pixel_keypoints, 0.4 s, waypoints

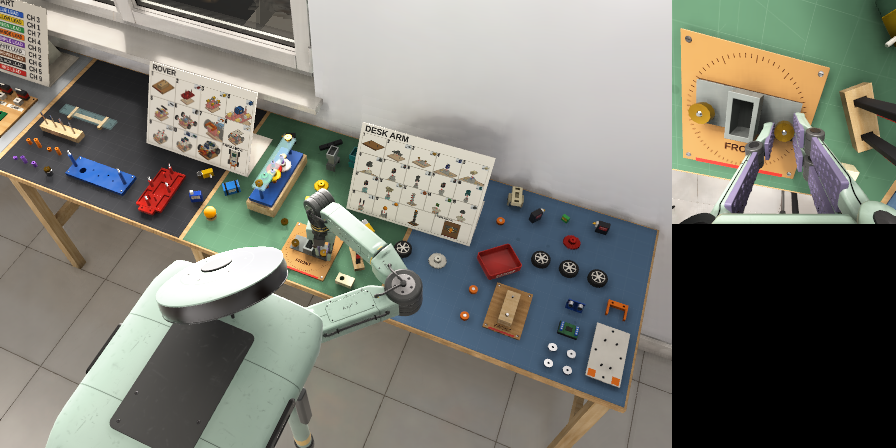R -38 85 1941, 3 57 82, 98 14 -13, 23. Base. Camera 1669, -3 -57 -82

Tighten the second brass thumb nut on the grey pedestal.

R485507500484534503490544497 B500500500
